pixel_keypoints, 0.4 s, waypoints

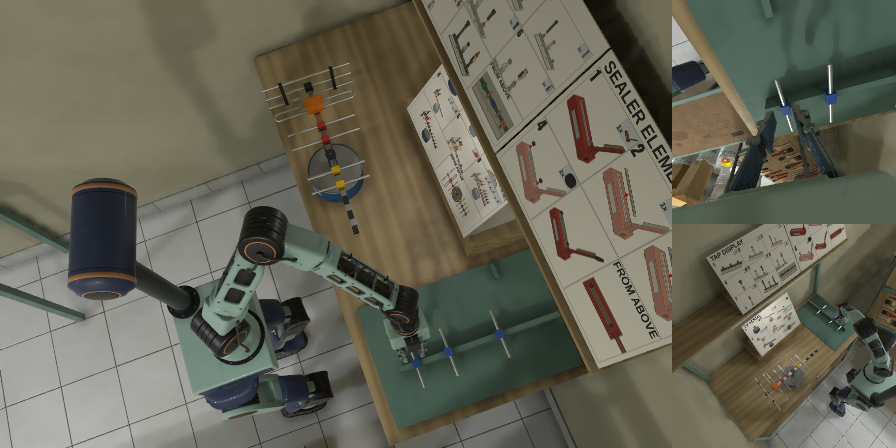R 195 328 1619, 18 54 82, 95 -32 0, 31. Base. Camera 1782, -11 -31 -94

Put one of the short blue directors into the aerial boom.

R574679521571710520586701519 B500500500
